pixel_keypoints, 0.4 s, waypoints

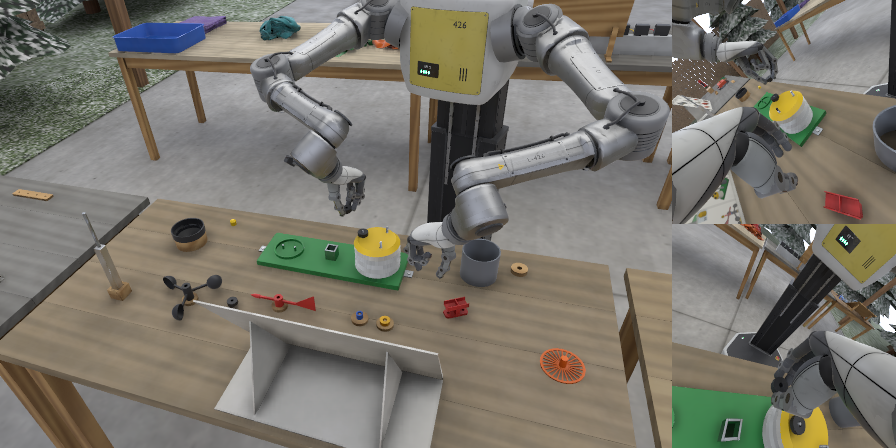R 28 -43 1228, 9 81 58, 67 -48 57, 18, tips 16 32 134, 26 67 136, 7 65 135, -11 47 61. L 207 95 1058, 7 80 60, 74 36 -56, 33, tips 15 -26 134, 26 -75 135, 7 -75 136, -11 -44 71. Base. Camera 847, -7 -80 -59

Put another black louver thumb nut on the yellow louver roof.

R537412464538480468542472464t501509498i499494498m500497499r500500500 L595498500605571498582554502t500500499i500500500m500500500r500500500 B500500500
